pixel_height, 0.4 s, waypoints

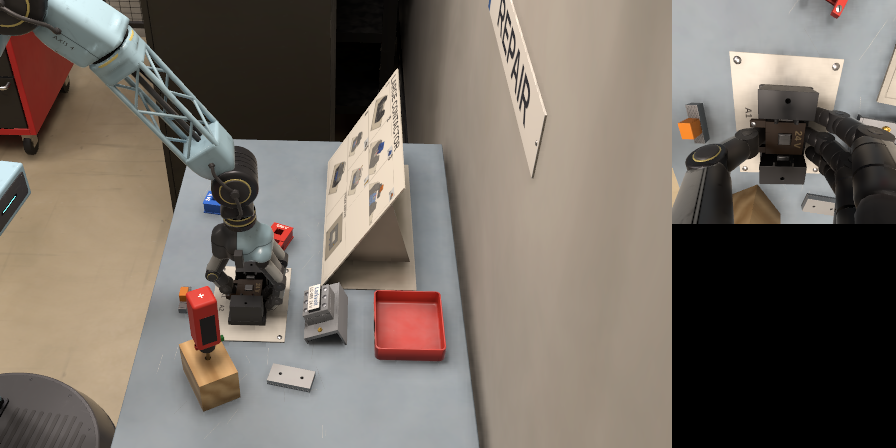R -156 1145 1120, 3 100 0, 100 -3 -2, 43, tips 0 -34 176, 30 43 178, 0 33 180, -30 43 178. Base. Camera 1186, 1 66 75, 100 -1 0

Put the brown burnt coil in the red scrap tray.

R247283056500500500485t500510497i500500500m500490498r500500500 B500500500
